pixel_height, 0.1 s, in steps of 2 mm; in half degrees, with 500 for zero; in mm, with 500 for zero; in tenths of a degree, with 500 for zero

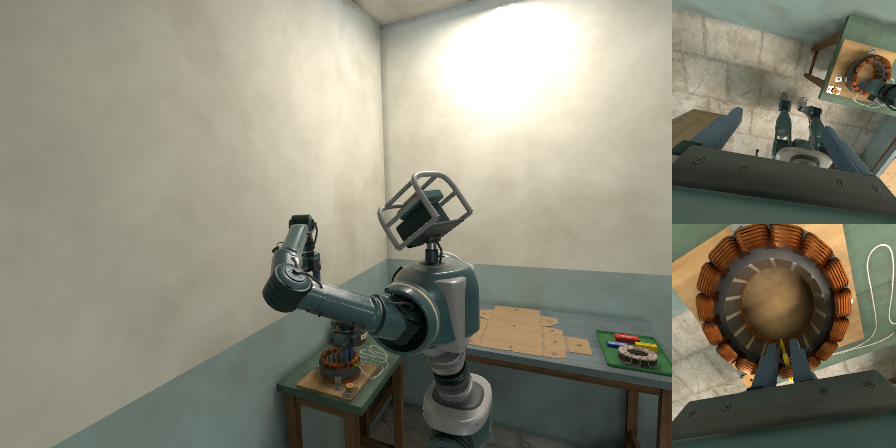R 14 707 1387, -1 100 0, 65 0 76, 18. L -105 324 1049, 0 100 0, 49 0 87, 110. Base. Camera 791, -1 11 99, 100 5 0

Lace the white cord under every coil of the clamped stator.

R347360042500500500482 B500500500
